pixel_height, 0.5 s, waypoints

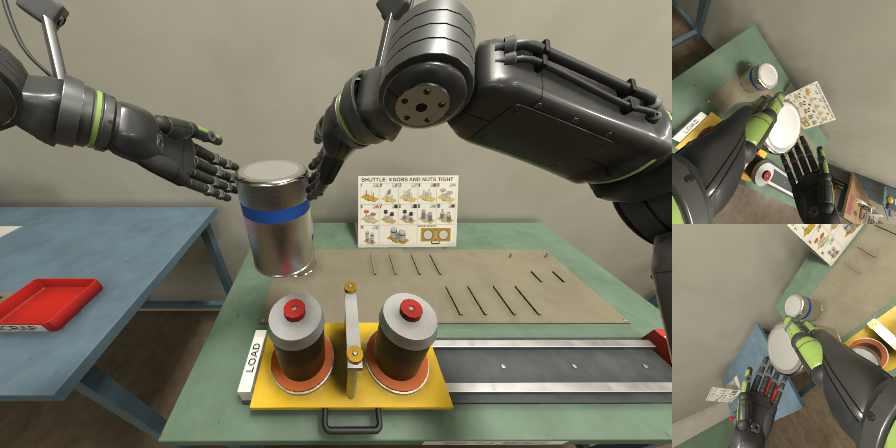R -91 90 335, -96 13 23, 25 71 66, 30, tips 56 104 74, 27 143 97, 3 154 100, -19 144 98, -40 123 85. L -138 93 338, 95 13 27, 28 -70 -65, 30, tips 55 -104 74, 27 -144 96, 5 -154 101, -18 -146 97, -40 -123 86. Base. Head 0 34. Camera 621, 0 57 82, 100 0 0

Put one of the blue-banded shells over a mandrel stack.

R265141536501495507485t500500500i500499500m499486514r505489511 L248144531500505495485t499500500i500501500m498528522r500502502l500499499 B500500500 E500500
